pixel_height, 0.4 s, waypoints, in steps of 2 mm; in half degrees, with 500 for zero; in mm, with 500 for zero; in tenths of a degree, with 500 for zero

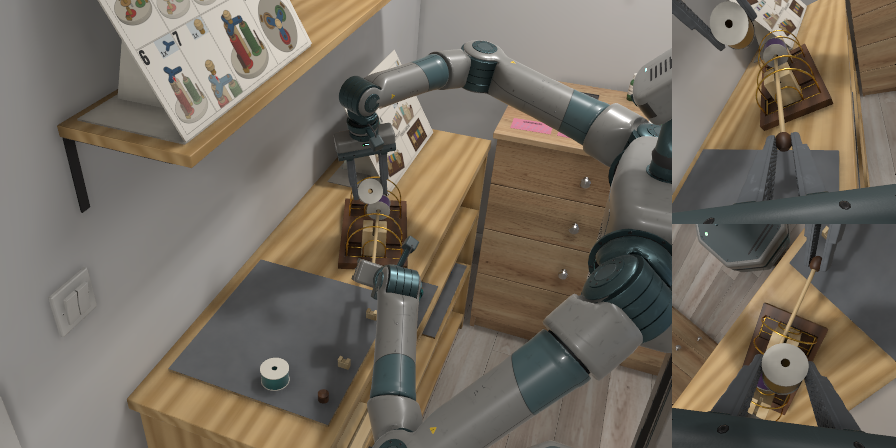R 81 867 1379, 11 98 14, -98 13 -15, 57. L 86 986 1222, -14 54 83, 94 34 -7, 21. Base. Camera 1894, 0 57 82, 100 0 0

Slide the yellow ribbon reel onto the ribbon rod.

R380179502543520533490 L372271454500500500479 B500500500
